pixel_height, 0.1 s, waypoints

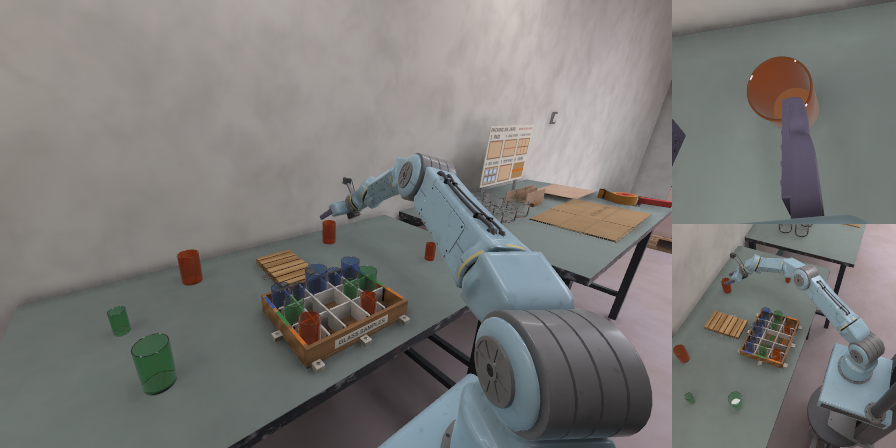R 10 352 1042, -56 57 60, 75 4 66, 64. Base. Camera 476, 0 35 94, 100 -1 0

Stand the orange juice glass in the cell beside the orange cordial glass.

R335213110508509502500 B500500500
